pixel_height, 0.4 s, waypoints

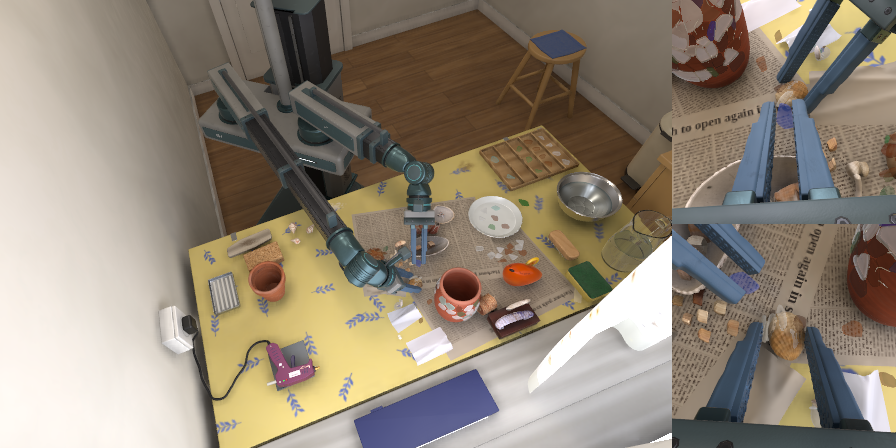R 108 1011 489, 56 80 22, 36 0 -93, 38. L 127 971 538, -6 63 -78, -100 1 8, 14. Camera 1031, -9 82 57, 99 11 0

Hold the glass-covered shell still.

R412281020500500500498 L417263057502499500498
